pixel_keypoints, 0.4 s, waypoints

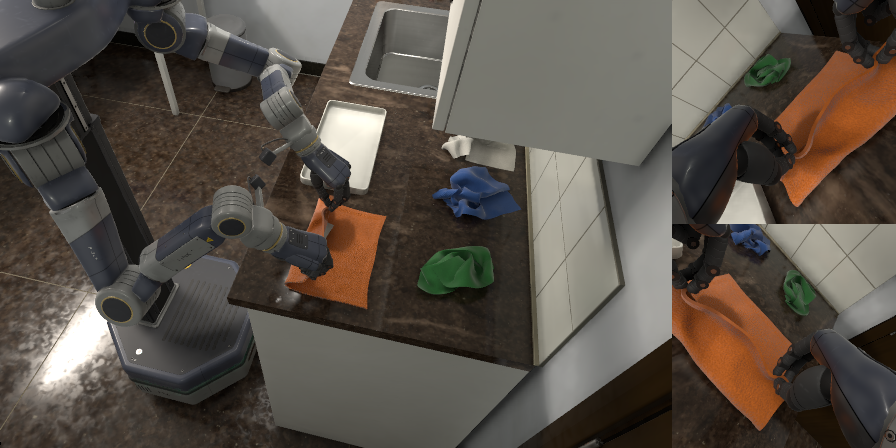R -52 90 942, 3 61 79, 100 -5 0, 0, tips 16 43 122, 23 57 125, 6 56 124, -10 43 56, -22 42 51. L -13 -48 1052, 2 65 76, -87 -36 33, 0, tips 17 -44 122, 24 -55 125, 5 -51 124, -11 -43 56, -22 -41 51. Base. Camera 1761, 3 -62 -79

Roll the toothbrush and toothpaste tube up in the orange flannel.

R473518509472570508484569508t500510496i500493498m500496498r500500500l501499500 L494414507493470506500474506t501482492i497511496m501508495r501500500l501500501 B499499499
